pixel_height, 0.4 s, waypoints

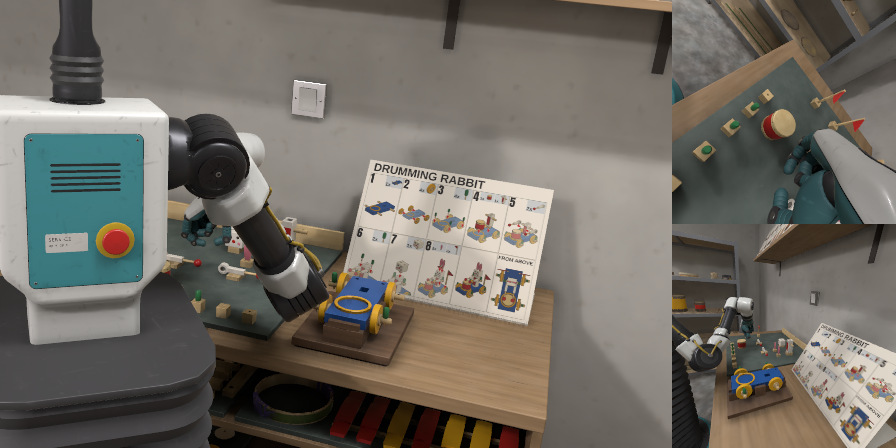R -206 575 1497, 24 96 12, -96 22 19, 8, tips 18 30 106, 18 63 107, 6 43 74, -10 40 66, -22 39 59. Base. Camera 690, 3 32 95, 100 -9 0

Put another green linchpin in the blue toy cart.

R181261112481453528501t500500499i500499500m500500500r500500500l500500500 B500500500
